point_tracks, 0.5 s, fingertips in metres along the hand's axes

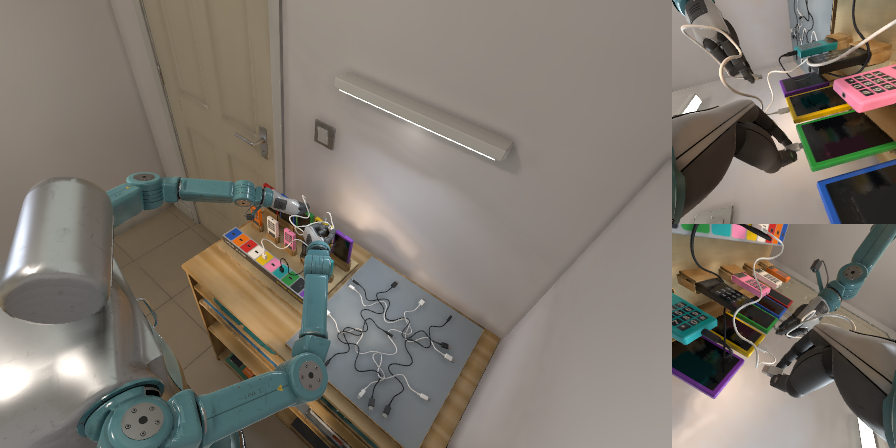R -20 18 1111, 58 -30 76, -77 -50 40, 3, tips 14 34 124, 16 59 126, 6 45 63. L -110 -63 1236, 52 -9 85, -81 -36 46, 0, tips 14 -36 124, 16 -56 125, 7 -45 63. Base. Camera 1843, 9 -70 -71
0: (304.2, 241.4, 1.020)
1: (331.4, 230.4, 1.107)
2: (326.0, 226.8, 1.116)
3 thumb: (0.014, 0.034, 0.124)
4 index: (0.016, 0.059, 0.126)
5 middle: (0.006, 0.045, 0.063)
10: (281.7, 207.1, 1.134)
11: (301.7, 204.3, 1.240)
12: (306.1, 206.2, 1.231)
13 thumb: (0.014, -0.036, 0.124)
14 index: (0.016, -0.056, 0.125)
15 middle: (0.007, -0.045, 0.063)
base: (0.000, 0.000, 0.000)

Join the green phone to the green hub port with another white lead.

0: (304.1, 241.4, 1.021)
1: (331.1, 230.1, 1.107)
2: (326.2, 226.9, 1.115)
3 thumb: (0.018, 0.060, 0.113)
4 index: (0.021, 0.033, 0.113)
10: (281.6, 207.3, 1.135)
11: (301.3, 204.1, 1.242)
12: (305.7, 206.0, 1.233)
13 thumb: (0.021, -0.060, 0.113)
14 index: (0.021, -0.032, 0.113)
